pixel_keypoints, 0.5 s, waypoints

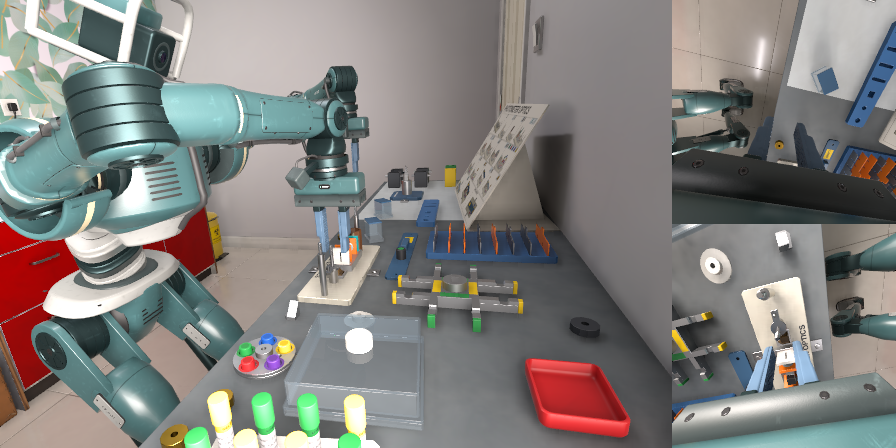R -2 35 655, 8 95 29, -95 -1 31, 26. L 29 -142 960, 8 95 30, 95 2 -31, 30. Base. Camera 290, -8 -95 -29

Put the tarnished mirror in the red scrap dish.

R494460517511560516486558515 L507342500 B500500500
